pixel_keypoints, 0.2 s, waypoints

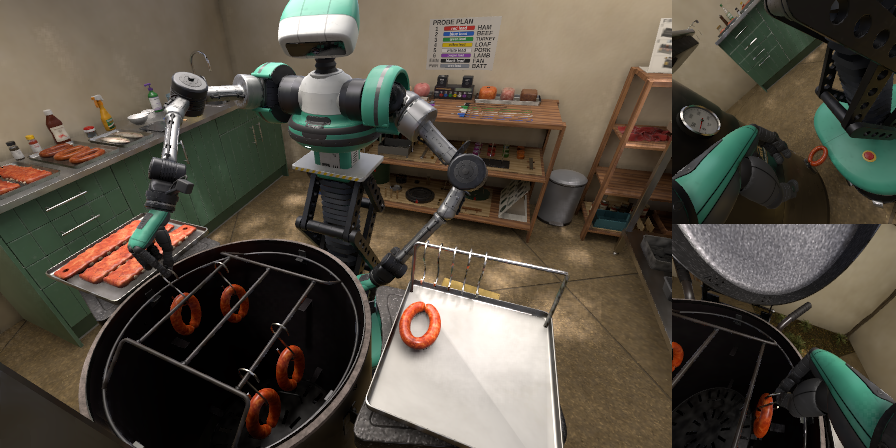R -377 106 745, 26 88 40, -62 47 -63, 0, tips 11 42 124, 17 49 125, 6 45 63, -11 43 56, -22 41 51. L 92 259 1147, 6 83 56, 92 17 -35, 31, tips 15 -24 125, 24 -70 125, 6 -70 125, -10 -40 66, -22 -39 60. Base. Camera 1566, -6 -83 -56

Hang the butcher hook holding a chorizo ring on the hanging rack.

R308503507338570505330576506t505513495i502487495m500500500r500500500l500500501 L525572499532613502520608498t500500500i500500501m500500501r500500500l500500500 B500500499
